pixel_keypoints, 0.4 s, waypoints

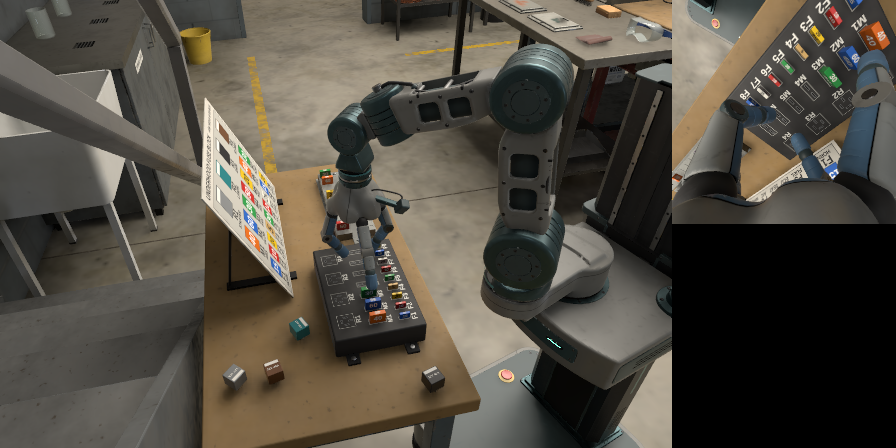R 44 47 990, 5 80 60, -98 16 -12, 36, tips 0 -27 157, 115 0 145, 0 28 157, -113 0 147. Base. Camera 745, -5 -78 -62

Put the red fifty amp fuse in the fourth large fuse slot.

R503411628519476619492482619t500499500i509500493m500501500r488500491 B500500500
